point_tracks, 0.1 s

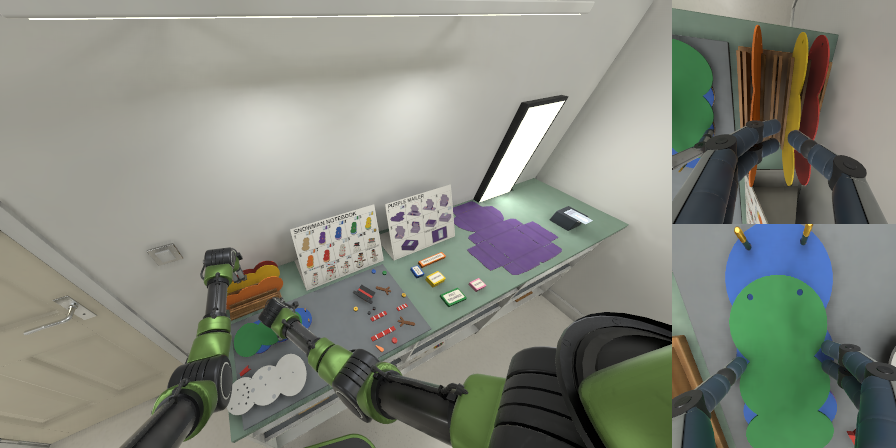R -221 403 929, 0 74 67, 41 61 -68, 81, tips 0 -49 145, 12 48 147, -12 49 147. L -386 207 944, 4 64 77, -43 -69 59, 8, tips 0 13 146, 12 -12 147, -12 -12 146. Base. Camera 1819, 0 -73 -68
0: (274.3, 309.1, 0.848)
1: (276.7, 312.7, 0.963)
2: (282.9, 335.6, 0.895)
3: (0.000, -0.049, 0.145)
4: (0.012, 0.048, 0.147)
5: (-0.012, 0.049, 0.147)
10: (228.5, 258.5, 0.851)
11: (239.3, 271.2, 0.952)
12: (240.6, 276.7, 0.936)
13: (0.000, 0.013, 0.146)
14: (0.012, -0.012, 0.147)
15: (-0.012, -0.012, 0.146)
base: (0.000, 0.000, 0.000)

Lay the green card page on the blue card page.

0: (274.6, 309.7, 0.849)
1: (277.1, 313.4, 0.964)
2: (283.2, 335.8, 0.897)
3: (0.000, -0.047, 0.145)
4: (0.012, 0.046, 0.147)
5: (-0.012, 0.046, 0.147)
10: (228.4, 258.6, 0.851)
11: (239.3, 271.2, 0.952)
12: (240.6, 276.7, 0.936)
13: (0.000, 0.013, 0.145)
15: (-0.012, -0.011, 0.147)
